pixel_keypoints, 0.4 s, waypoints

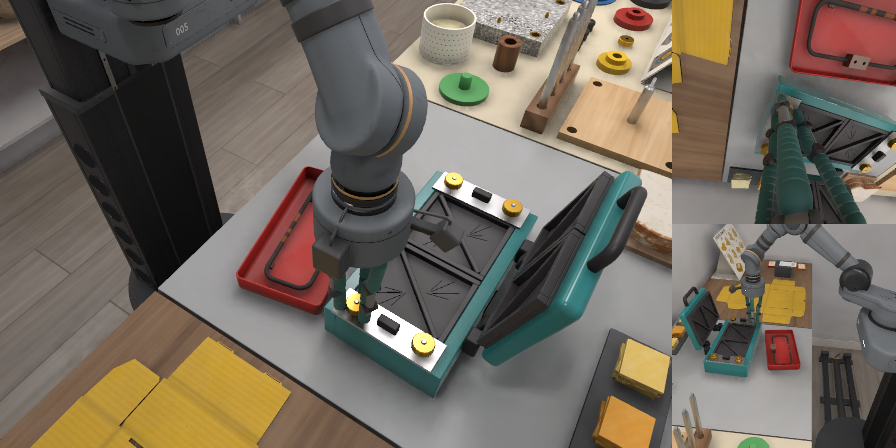R 26 96 652, -1 65 76, -48 -67 56, 25. Base. Camera 647, 1 -64 -77

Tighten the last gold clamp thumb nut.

R523525500513629504524596497
